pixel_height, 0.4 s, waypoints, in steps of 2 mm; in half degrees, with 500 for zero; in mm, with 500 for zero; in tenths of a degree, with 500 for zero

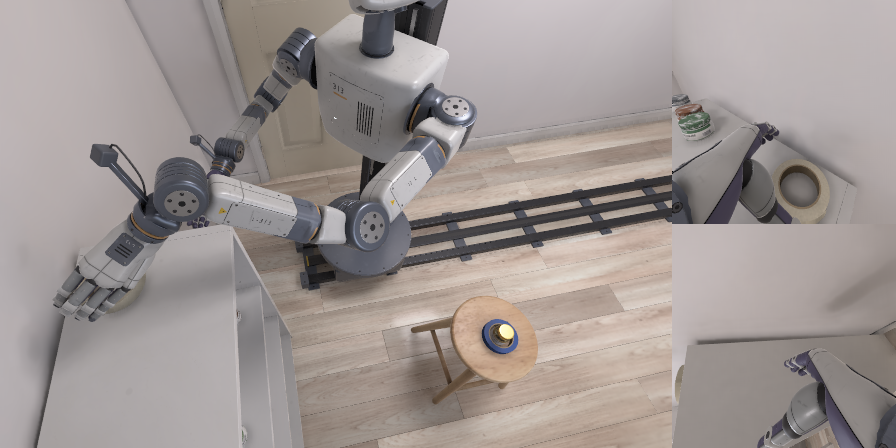R -374 776 501, 23 -25 -94, -71 61 -34, 96, tips 15 -12 123, 21 106 124, 4 106 125, -13 107 122, -28 104 102. L -390 507 217, -61 78 13, 38 14 91, 96, tips 15 26 115, 21 -120 115, 4 -121 117, -12 -121 113, -28 -116 93. Base. Camera 1649, -1 86 51, 100 1 0

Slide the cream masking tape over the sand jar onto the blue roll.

R202209436 L104275539498499494500t500497503i500503501m500503501r500504503l500502502 B500500500
